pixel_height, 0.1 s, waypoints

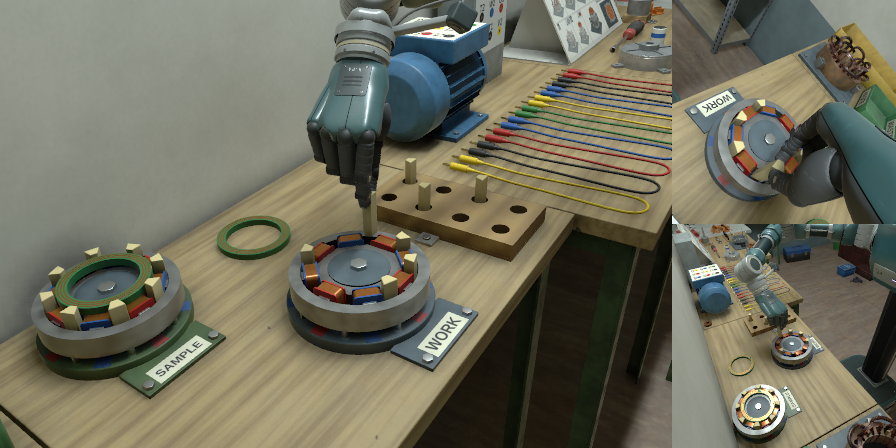R 14 309 580, 0 100 -3, -30 -3 -95, 0, tips 15 36 124, 16 58 125, 7 45 63, -10 42 56, -22 42 51. Base. Camera 418, -3 51 86, 100 6 0

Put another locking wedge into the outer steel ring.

R367221071500500500501t501512496i502489496m500499501r501500500l501499500 B500500500
